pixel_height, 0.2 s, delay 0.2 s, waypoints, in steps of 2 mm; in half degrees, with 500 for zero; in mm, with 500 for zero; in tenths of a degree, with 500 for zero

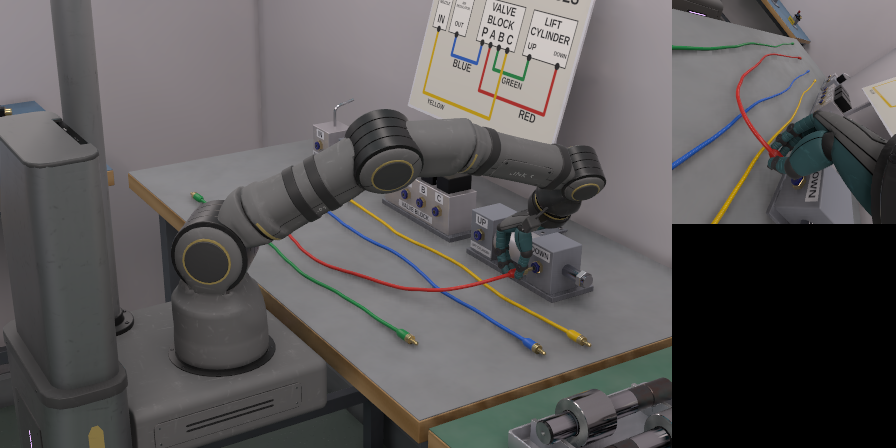R 270 703 1514, 0 100 0, -55 0 84, 7, tips 13 28 105, 21 47 105, 6 48 106. Base. Camera 1617, 0 38 92, 100 1 0

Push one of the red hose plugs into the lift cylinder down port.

R519267457500500500493t502526489i497489495m498488494 B500500500
